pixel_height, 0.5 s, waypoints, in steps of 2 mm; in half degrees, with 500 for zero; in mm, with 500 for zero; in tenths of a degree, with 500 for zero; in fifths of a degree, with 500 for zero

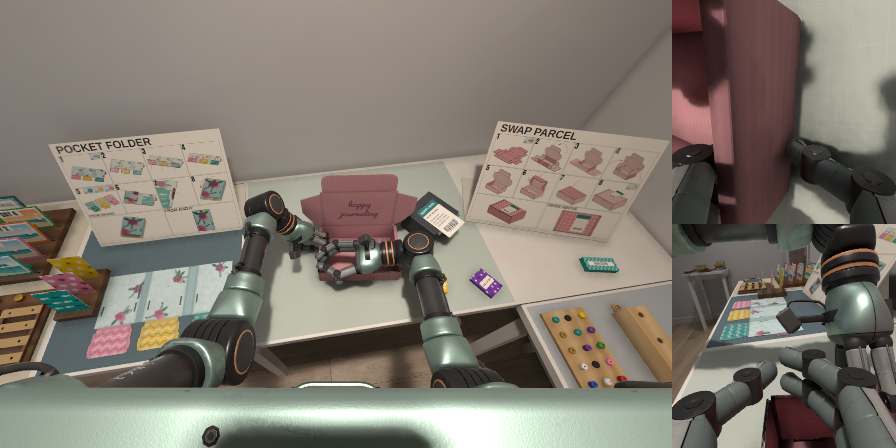R -33 642 321, -98 22 0, 0 1 100, 1, tips 0 -14 146, 12 4 146, -12 4 147. L -46 729 399, 51 86 1, -86 51 1, 4, tips 0 8 142, 12 -13 145, -12 -13 145. Base. Head 0 56. Camera 1545, 0 83 56, 100 0 0

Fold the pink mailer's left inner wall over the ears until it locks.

R322261442501498499499t500509499i500498500m500498500 L320250406499500500496t500484492i500518491m500521489 B500500500
